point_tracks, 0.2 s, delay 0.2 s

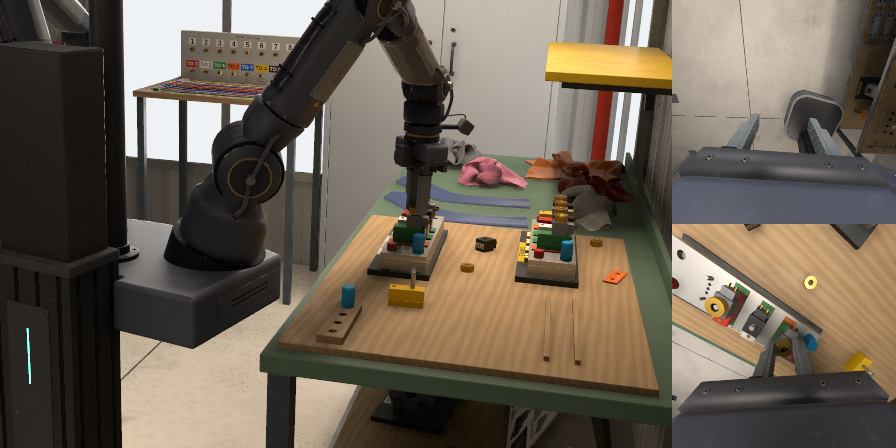R 148 -34 1749, -5 96 28, 44 27 -85, 24. L -524 -177 2006, -5 96 27, 96 12 -25, 70. Base. Camera 562, 4 -96 -27
0: (420.7, 139.8, 1.715)
1: (409.8, 201.4, 1.767)
2: (422.1, 207.5, 1.730)
10: (83.8, 81.5, 1.973)
11: (104.3, 140.9, 1.995)
12: (65.9, 136.7, 2.017)
base: (0.000, 0.000, 0.000)

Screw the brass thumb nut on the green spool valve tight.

0: (419.6, 140.3, 1.715)
1: (418.9, 202.9, 1.763)
2: (411.1, 206.9, 1.733)
10: (83.9, 81.5, 1.973)
11: (104.3, 141.0, 1.995)
12: (66.0, 136.7, 2.017)
